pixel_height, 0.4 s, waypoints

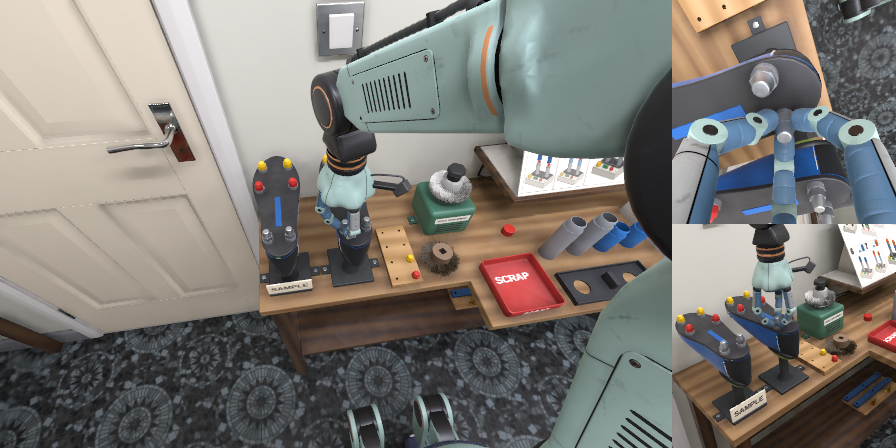R 17 447 349, 0 100 0, -67 1 -74, 12, tips 0 -14 146, 12 7 146, -12 7 146. Base. Head -9 52. Camera 647, 0 79 62, 100 0 0

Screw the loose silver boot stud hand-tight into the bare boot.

R344223200500583500488t500517491i479489487m521487486 B500500500
